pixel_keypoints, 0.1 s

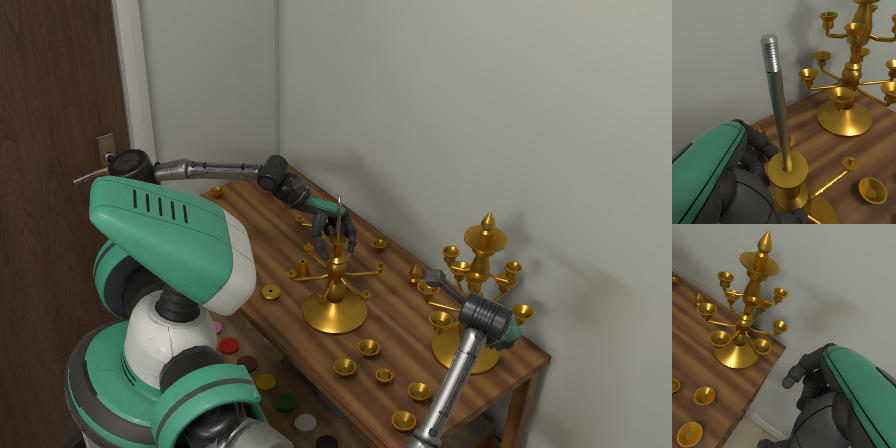R 232 207 1434, -22 66 72, 65 -45 61, 38, tips 15 11 125, 15 83 125, 6 44 74, -10 40 66, -21 39 60. L 4 58 1829, 19 97 17, -91 23 -34, 28, tips 15 -17 124, 15 -77 125, 7 -44 68, -10 -41 62, -22 -40 55. Base. Camera 1336, 4 -79 -61

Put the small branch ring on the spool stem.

R659617500626691501642666499t500500500i500500500m500500500r500500500l500499500 L490458500489542500512533501t500501500i500499500m500500505r500500503l500500503 B500500500
